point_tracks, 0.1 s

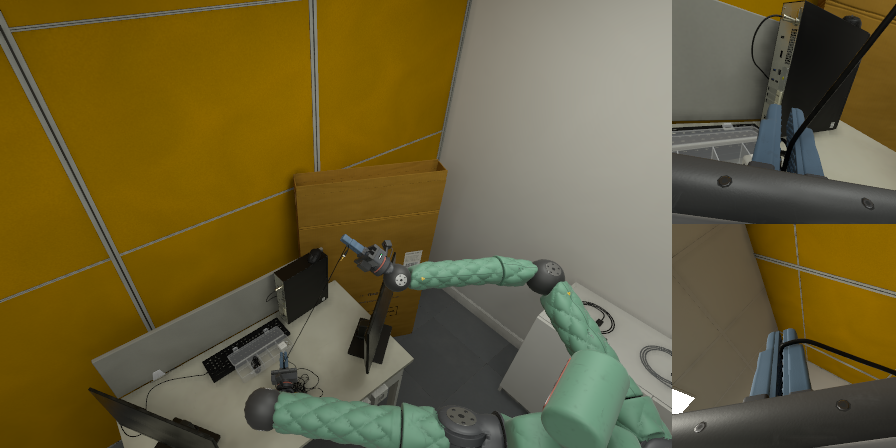R 29 47 1160, -79 -59 -15, -36 25 90, 2. L -236 590 1694, -13 -72 68, 99 -8 11, 8. Camera 1702, 1 -78 -63
0: (374.5, 260.7, 1.178)
1: (345.7, 237.4, 1.150)
2: (343.0, 238.9, 1.169)
10: (283.7, 380.9, 1.613)
11: (285.7, 353.7, 1.695)
12: (279.6, 354.4, 1.692)

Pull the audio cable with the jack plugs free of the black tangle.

0: (374.8, 259.9, 1.176)
1: (345.8, 236.7, 1.149)
2: (343.3, 238.1, 1.167)
10: (283.7, 380.9, 1.613)
11: (285.8, 353.7, 1.696)
12: (279.4, 354.4, 1.693)
